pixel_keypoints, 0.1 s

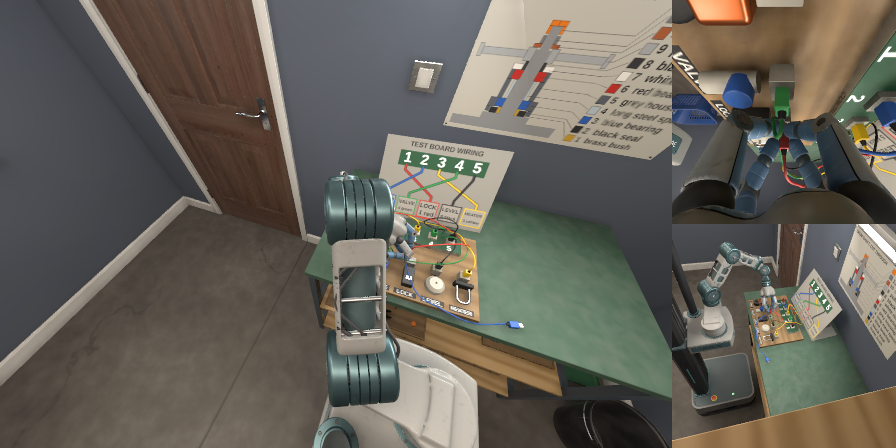R 219 89 725, 55 65 52, 77 -63 -3, 19, tips 0 -18 155, 13 0 154, 0 20 156, -21 0 156. Base. Head 20 52. Camera 706, 0 -61 -79

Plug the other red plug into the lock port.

R550505500563543499570537499t500500500i500500500m500495498r504500498 B500500500
